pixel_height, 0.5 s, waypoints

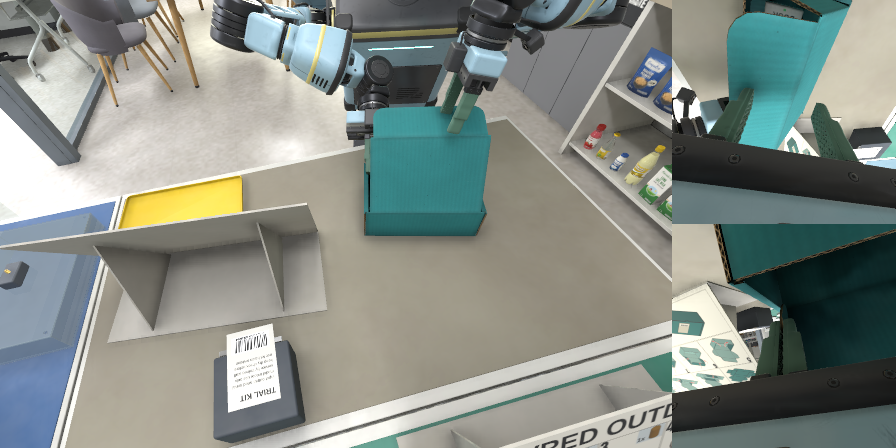R 46 471 520, -7 50 -86, 99 -3 -10, 2. L 186 347 510, -21 97 -9, -5 -11 -99, 62. Base. Camera 587, -5 78 62, 100 7 0

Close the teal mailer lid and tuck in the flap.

R371167115501500499498 L446138193517500499499 B500500500
